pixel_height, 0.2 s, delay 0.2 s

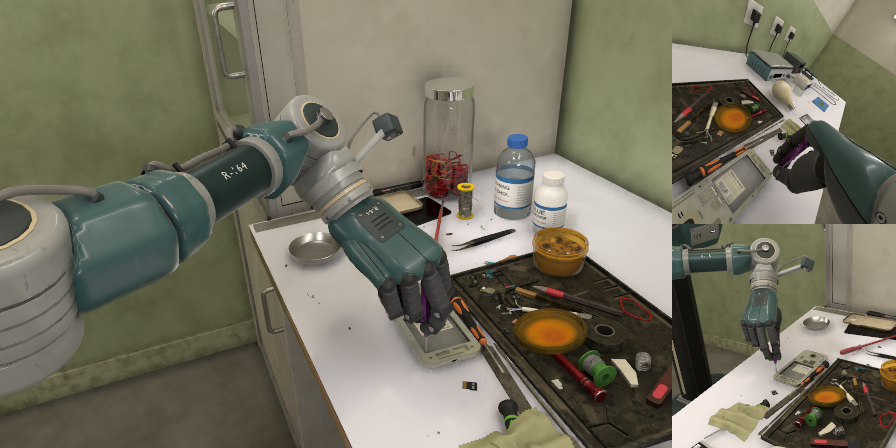R 63 381 473, 19 98 -2, 63 -14 -76, 2, tips 16 38 124, 24 54 126, 7 56 126, -10 41 61, -21 40 55. Camera 447, -4 49 87, 100 8 0

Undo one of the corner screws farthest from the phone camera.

R425315066500512501498t500504499i500500500m500497499r500500500l500500500
